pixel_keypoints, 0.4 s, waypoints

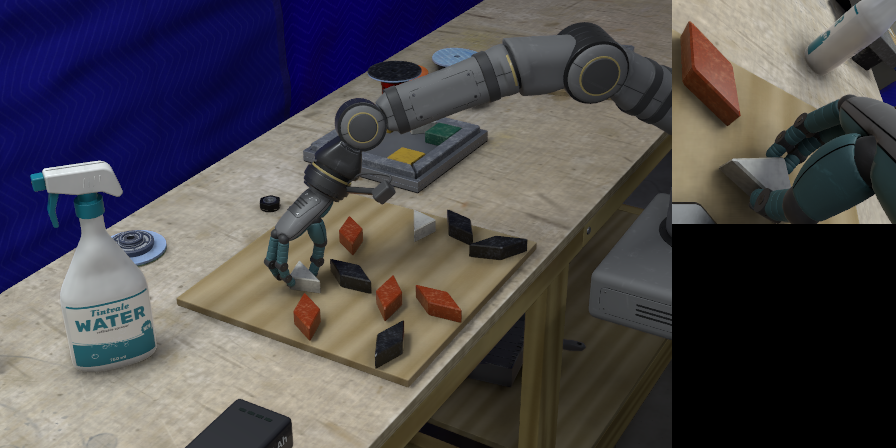R -48 66 1459, 4 87 49, -88 26 -39, 23, tips 13 21 104, 20 57 105, 5 56 105. Base. Camera 802, -4 -87 -49

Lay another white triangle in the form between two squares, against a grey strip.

R458444496473558494454566498t500509498i500494499m500494498 B500500500
